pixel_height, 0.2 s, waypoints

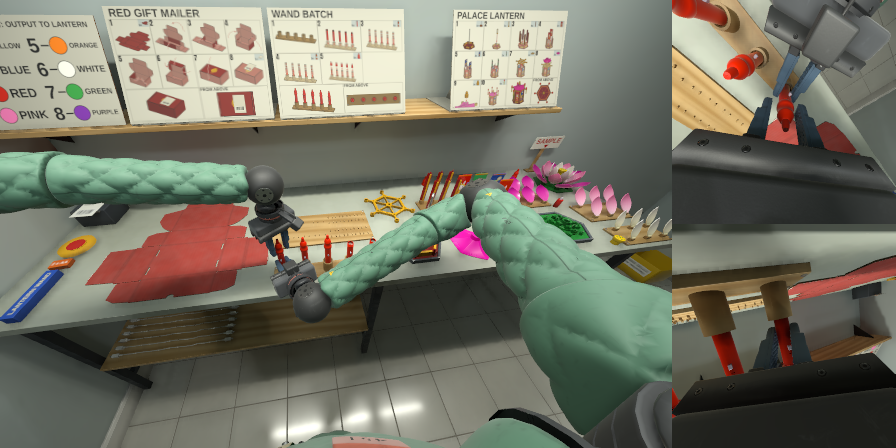R -160 539 428, -52 31 80, -84 0 -54, 18. L -162 481 434, 0 100 0, -71 0 -70, 33. Base. Camera 611, 0 67 75, 100 0 0

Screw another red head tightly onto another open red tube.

R282261072500500500482 L278247130500443500500 B500500500
